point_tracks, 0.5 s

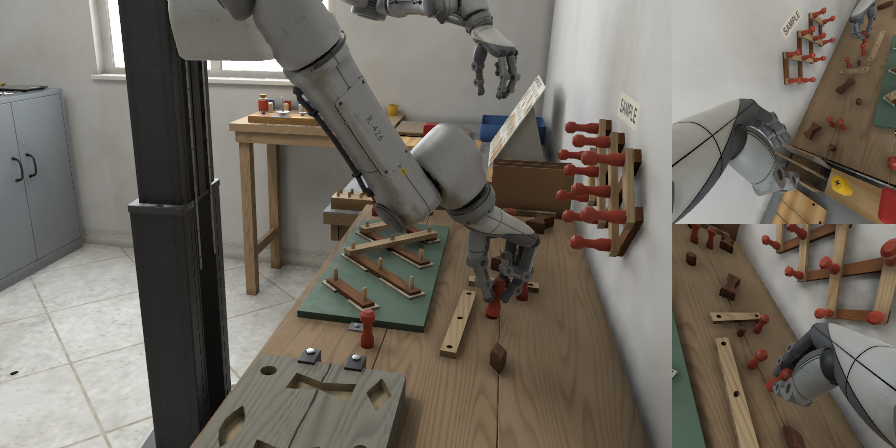R 231 97 876, 0 95 32, 93 -12 35, 5, tips 17 40 134, 25 60 135, 7 61 135, -11 44 64. L 359 -308 1404, 0 94 33, -60 -26 76, 46, tips 13 -20 134, 26 -82 135, 6 -81 135, -11 -43 71. Camera 1275, 0 -95 -33
0: (501.7, 211.1, 0.838)
1: (487.6, 291.7, 0.872)
2: (501.9, 289.0, 0.881)
3: (0.017, 0.040, 0.134)
4: (0.025, 0.060, 0.135)
5: (0.007, 0.061, 0.135)
6: (-0.011, 0.044, 0.064)
10: (494.6, 35.5, 1.365)
11: (479.1, 88.4, 1.429)
12: (501.6, 91.2, 1.380)
13: (0.013, -0.020, 0.134)
14: (0.026, -0.082, 0.135)
15: (0.006, -0.081, 0.135)
16: (-0.011, -0.043, 0.071)

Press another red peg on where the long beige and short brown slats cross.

0: (478.8, 159.9, 0.913)
1: (469.4, 236.1, 0.947)
2: (480.2, 234.3, 0.954)
3: (0.017, 0.049, 0.131)
4: (0.024, 0.056, 0.134)
5: (0.006, 0.057, 0.133)
6: (-0.011, 0.046, 0.060)
10: (494.5, 35.6, 1.366)
11: (479.1, 88.4, 1.430)
12: (501.4, 91.2, 1.380)
16: (-0.011, -0.044, 0.071)
